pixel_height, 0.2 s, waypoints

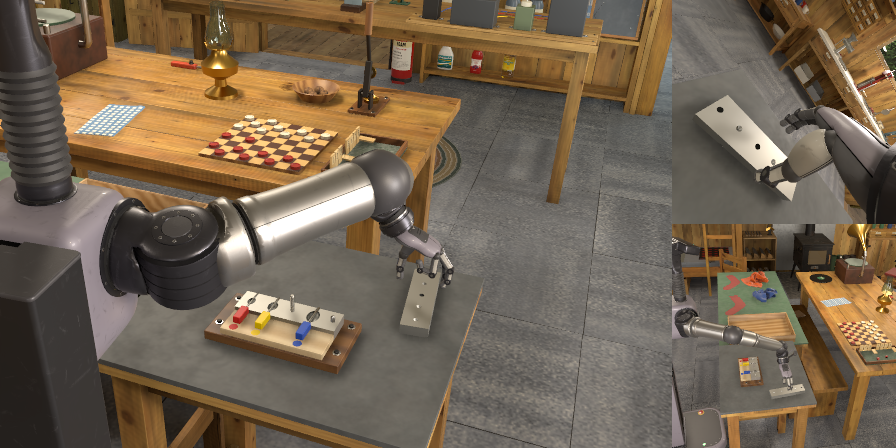R 185 752 1137, 1 100 0, 97 -1 -23, 68, tips 12 -1 104, 20 80 105, 5 79 105, -8 34 55. Base. Camera 816, 2 49 87, 100 -3 0

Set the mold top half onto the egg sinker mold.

R421282052500500500501i500500500m500500500r500500499 B500501500
